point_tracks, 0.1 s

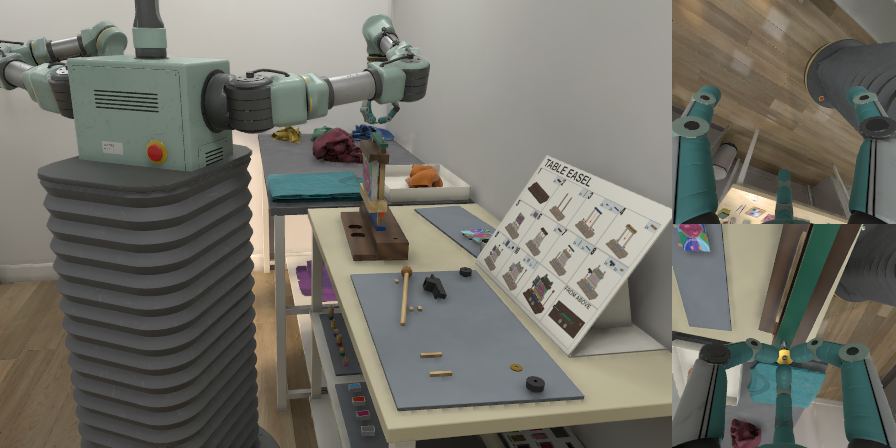R 109 -278 1582, -2 94 33, -99 -6 11, 15, tips 0 -15 132, 14 8 132, -14 8 132. L -614 -270 1611, -2 95 33, 94 13 -30, 142, tips 0 82 146, 72 -41 146, -72 -41 146. Base. Camera 571, 2 -94 -33
0: (376.4, 77.6, 1.543)
1: (380.7, 122.5, 1.581)
2: (368.1, 122.0, 1.584)
3: (0.000, -0.015, 0.132)
4: (0.014, 0.008, 0.132)
5: (-0.014, 0.008, 0.132)
10: (112.1, 83.2, 1.572)
11: (140.9, 129.1, 1.587)
12: (93.0, 124.8, 1.636)
13: (0.000, 0.082, 0.146)
14: (0.072, -0.041, 0.146)
15: (-0.072, -0.041, 0.146)
base: (0.000, 0.000, 0.000)

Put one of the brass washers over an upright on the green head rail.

0: (376.8, 82.2, 1.546)
1: (378.4, 126.8, 1.585)
2: (371.2, 126.5, 1.587)
3: (0.000, -0.012, 0.131)
4: (0.009, 0.005, 0.129)
5: (-0.009, 0.005, 0.129)
10: (112.1, 83.2, 1.572)
11: (140.9, 129.1, 1.587)
12: (93.0, 124.9, 1.636)
13: (0.000, 0.083, 0.147)
14: (0.071, -0.041, 0.146)
